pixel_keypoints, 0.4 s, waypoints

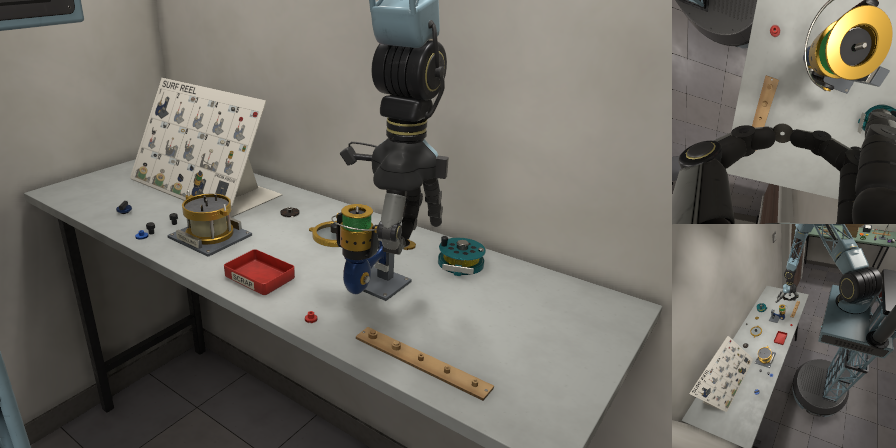R 106 29 949, 1 90 44, 39 -40 83, 17, tips 0 -23 158, 30 114 166, 0 18 159, -30 106 171. Base. Camera 619, 0 -90 -44

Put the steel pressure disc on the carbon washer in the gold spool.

R532360549528466553532459540t500502499i500500500m500498499r500499499 B500500500
